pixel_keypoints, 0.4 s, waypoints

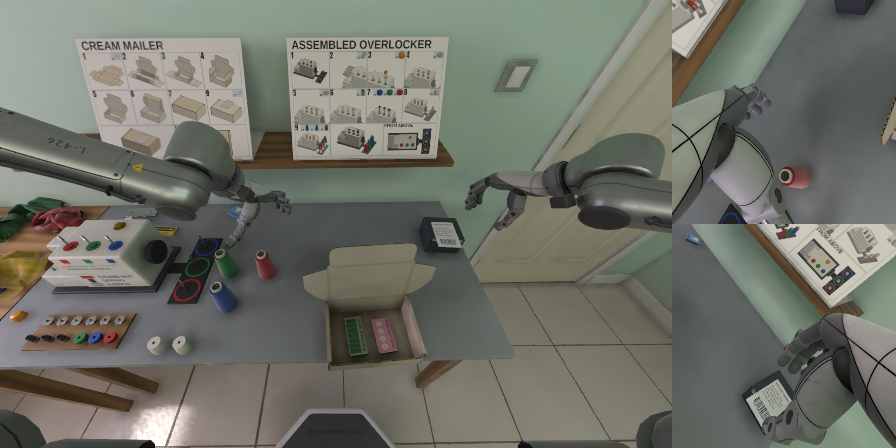R 359 -23 570, -4 65 76, -47 -68 56, 60, tips 12 13 134, 25 89 135, 7 89 136, -11 90 131. L -174 20 556, -12 84 54, -44 44 -78, 104, tips 6 39 115, 25 -142 112, 7 -142 113, -12 -144 108. Base. Head 0 46. Camera 1449, 0 -69 -72

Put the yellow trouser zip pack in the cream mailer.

R677424501663503497633468504t500500500i500500500m500500500r500500500 L423441500406531500442494500t500501500i500500500m500500500r500500500 B549594482
